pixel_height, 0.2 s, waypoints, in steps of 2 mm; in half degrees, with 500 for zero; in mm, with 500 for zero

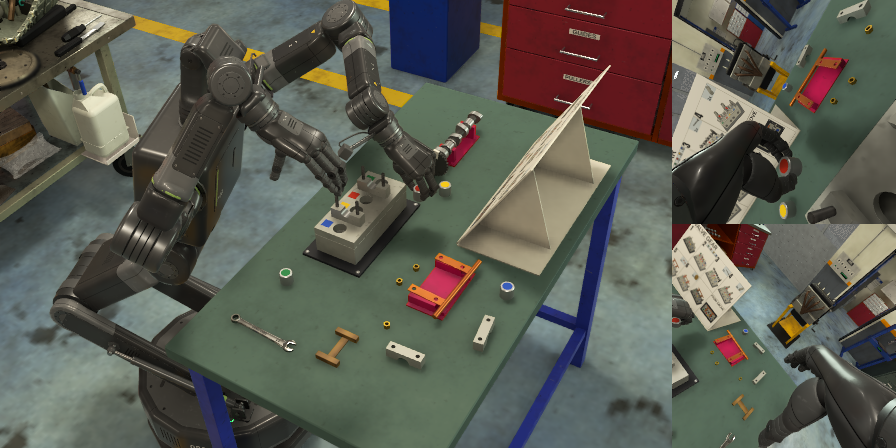R -112 880 1107, 0 100 0, 97 0 -24, 96, tips 15 -12 123, 21 106 124, 4 106 125, -13 107 122, -28 104 102. L 98 1167 1404, 21 96 20, -69 0 72, 21, tips 15 -28 124, 23 -64 125, 6 -64 126, -10 -42 57, -21 -41 52. Camera 2119, -5 67 74, 100 7 0

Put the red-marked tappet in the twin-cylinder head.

R307177620500500500500 L405173498500495500485t502483495i499509497m499508497r500500500l500500499
